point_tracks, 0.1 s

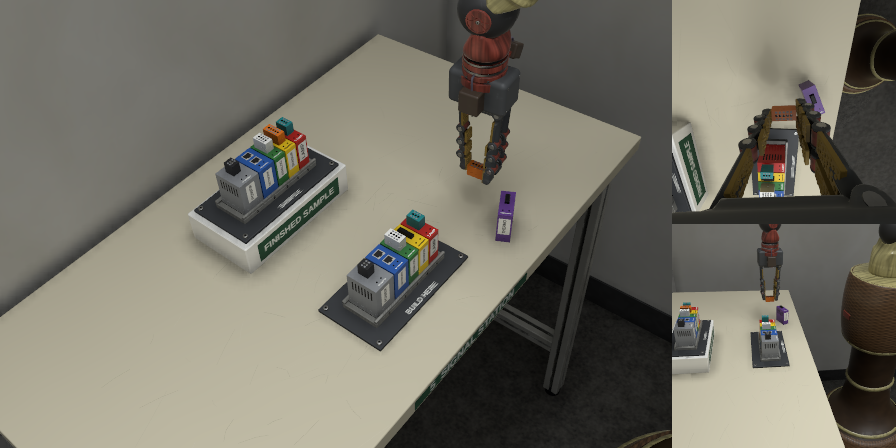R 226 -99 1228, 9 68 73, 81 38 -45, 33. Camera 1842, -8 -69 -72
0: (481.7, 100.2, 1.141)
1: (463.2, 155.0, 1.240)
2: (493.2, 166.5, 1.216)

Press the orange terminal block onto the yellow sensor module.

0: (456.4, 109.4, 1.110)
1: (441.0, 165.8, 1.207)
2: (466.3, 176.8, 1.186)
